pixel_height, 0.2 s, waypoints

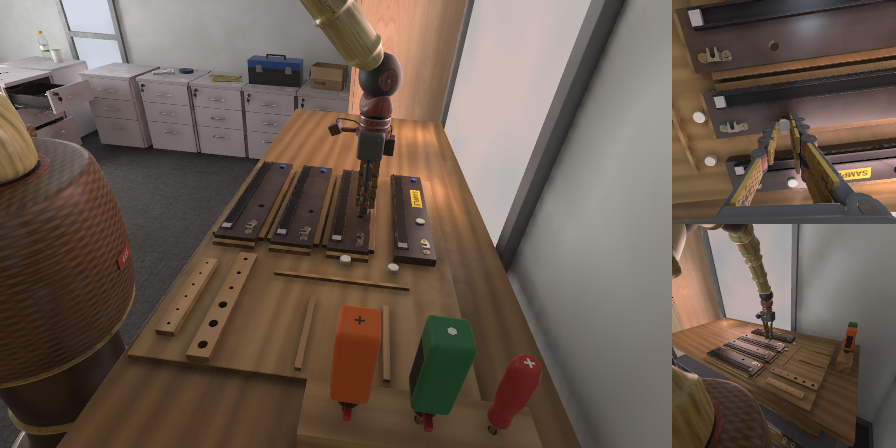R 92 416 717, 0 100 0, 19 0 98, 19. Base. Camera 487, 3 55 83, 100 -6 0

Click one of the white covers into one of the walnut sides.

R361203067500500500490
